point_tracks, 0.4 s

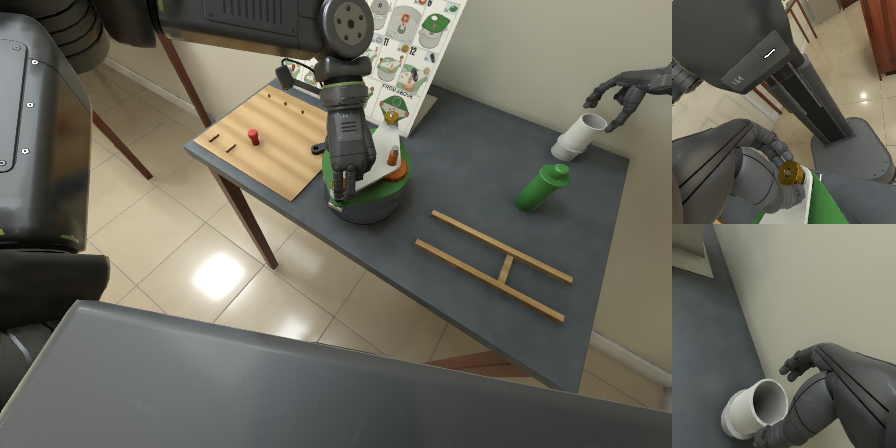R 554 -228 563, 0 49 87, -3 -87 49, 63, tips 13 2 104, 20 77 106, 5 77 105, -9 33 55, -18 33 50. L 7 -66 439, -1 52 86, -18 -84 51, 26, tips 14 -20 104, 20 -59 106, 5 -58 105, -9 -36 47, -18 -35 42. Base. Head 10 60. Camera 487, 0 -50 -87
0: (660.3, 54.1, 0.459)
1: (610.8, 127.5, 0.543)
2: (590.4, 101.0, 0.583)
3: (0.013, 0.002, 0.104)
4: (0.020, 0.077, 0.106)
5: (0.005, 0.077, 0.105)
6: (-0.009, 0.033, 0.055)
7: (-0.018, 0.033, 0.050)
10: (341.4, 120.5, 0.337)
11: (336.5, 171.9, 0.451)
12: (341.7, 193.8, 0.428)
13: (0.014, -0.020, 0.104)
14: (0.020, -0.059, 0.106)
15: (0.005, -0.058, 0.105)
16: (-0.009, -0.036, 0.047)
17: (-0.018, -0.035, 0.042)
base: (0.000, 0.000, 0.000)
head: (0.176, 1.047)

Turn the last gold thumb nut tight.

0: (660.2, 54.2, 0.459)
1: (610.8, 127.6, 0.543)
2: (590.4, 101.0, 0.584)
4: (0.021, 0.077, 0.105)
7: (-0.017, 0.033, 0.050)
10: (338.8, 121.6, 0.335)
11: (327.1, 173.0, 0.448)
12: (349.2, 191.6, 0.429)
13: (0.013, -0.016, 0.104)
14: (0.020, -0.062, 0.106)
15: (0.005, -0.061, 0.105)
16: (-0.009, -0.035, 0.051)
17: (-0.017, -0.033, 0.044)
